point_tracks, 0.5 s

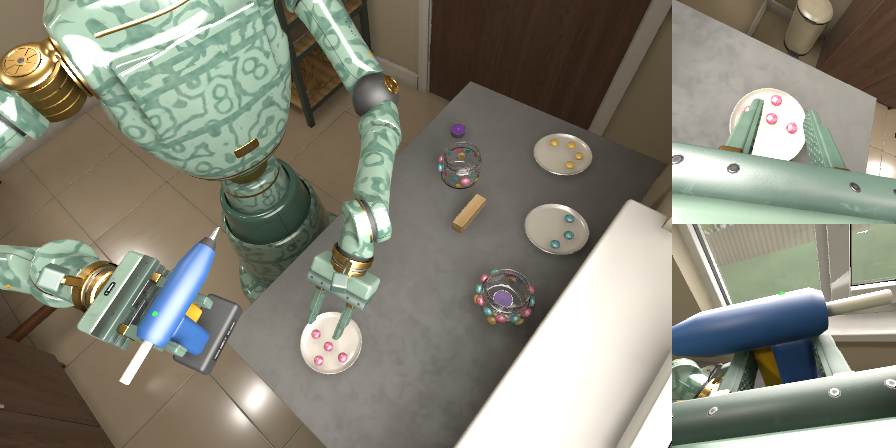R -179 120 514, 91 25 -32, -38 82 -43, 51. L -18 177 757, -32 87 36, -84 -44 31, 44. Base. Camera 1625, -16 -51 -84
0: (112.4, 292.0, 0.552)
1: (201.9, 296.1, 0.529)
2: (170.6, 350.3, 0.498)
10: (347.0, 266.3, 0.713)
11: (309.8, 313.9, 0.767)
12: (339.8, 332.2, 0.747)
base: (0.000, 0.000, 0.000)

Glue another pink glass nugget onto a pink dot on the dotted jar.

0: (112.0, 291.5, 0.552)
1: (201.2, 296.0, 0.529)
2: (170.6, 349.0, 0.498)
10: (342.9, 280.4, 0.734)
11: (309.0, 325.8, 0.791)
12: (336.3, 345.0, 0.765)
